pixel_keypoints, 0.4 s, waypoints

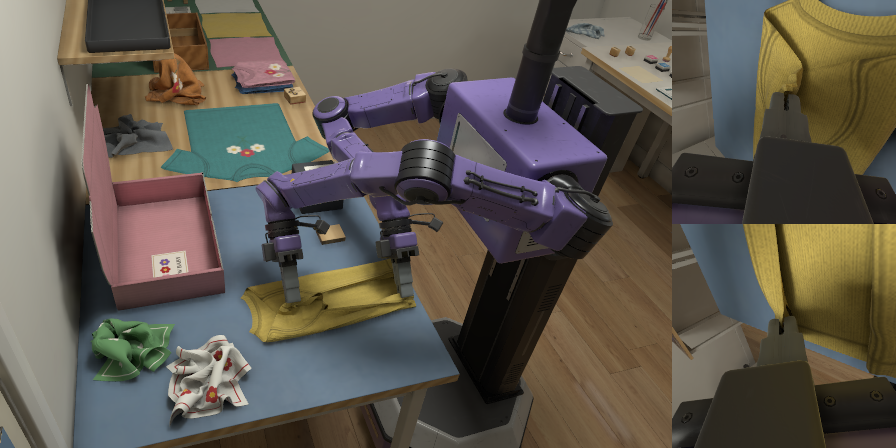R 147 143 1194, 14 99 -2, -26 5 96, 3. L -88 146 1141, 14 99 -1, -26 5 96, 3. Base. Camera 896, 7 -76 -64

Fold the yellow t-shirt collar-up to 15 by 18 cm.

R558517507569600505566600500 L447523513455609505457610510 B500500500
